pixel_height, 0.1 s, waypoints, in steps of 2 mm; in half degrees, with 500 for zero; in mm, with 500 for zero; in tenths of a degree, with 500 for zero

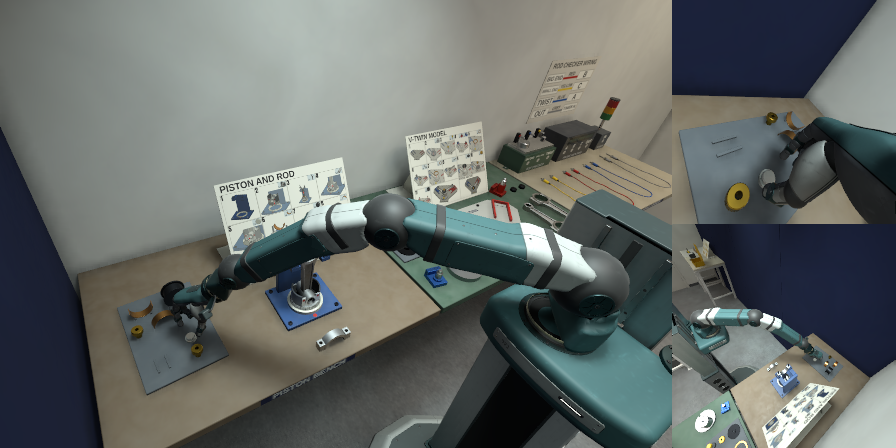R -275 802 587, -8 98 -16, -90 0 44, 25, tips 15 19 124, 15 74 126, 7 44 74. Base. Camera 856, 6 61 79, 99 -10 0

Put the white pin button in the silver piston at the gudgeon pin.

R189329022501500500499t500501500i500500500m500500500 B501500500
